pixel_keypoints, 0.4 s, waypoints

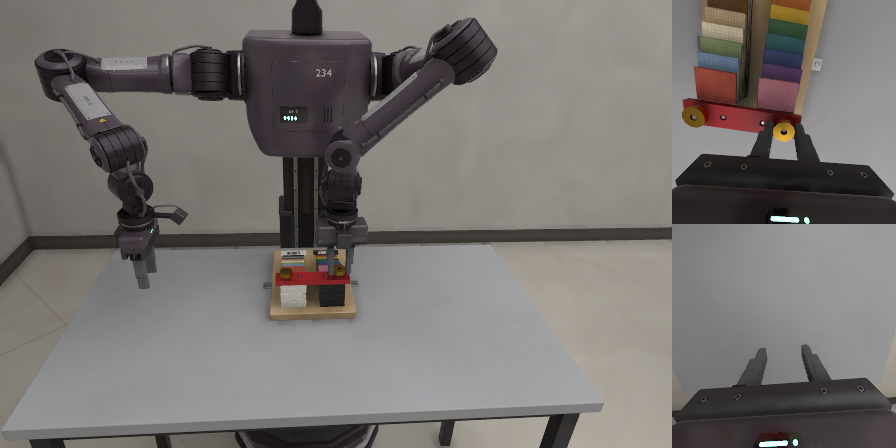R -402 109 1014, -3 88 47, 8 47 -88, 49. L 8 102 1089, -3 88 47, 99 -4 15, 29. Base. Camera 1553, 3 -88 -47

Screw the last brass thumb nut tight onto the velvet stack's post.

R303501500 L504496500516564501490566500 B500500500
